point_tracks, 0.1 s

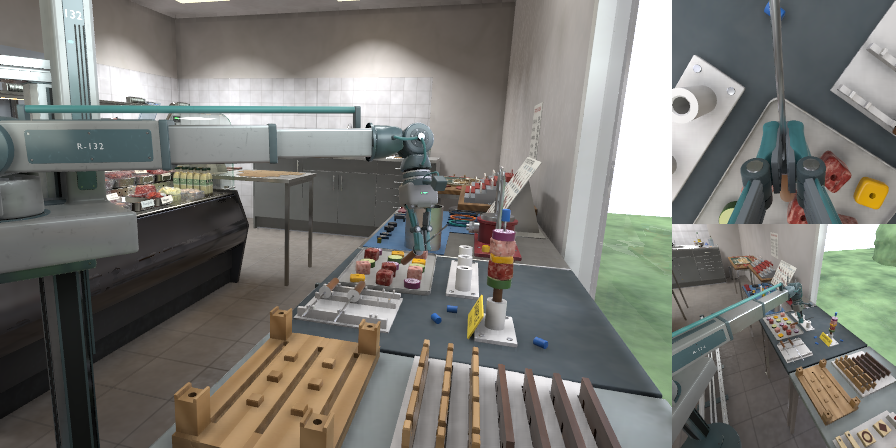R 188 45 984, 7 100 -7, -94 4 -34, 2. Base. Camera 1167, 3 -98 -20
0: (416.8, 189.0, 0.992)
1: (425.8, 243.2, 0.988)
2: (416.9, 243.8, 0.980)
base: (0.000, 0.000, 0.000)

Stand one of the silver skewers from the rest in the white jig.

0: (418.7, 184.4, 1.036)
1: (433.8, 234.7, 1.019)
2: (426.9, 235.5, 1.009)
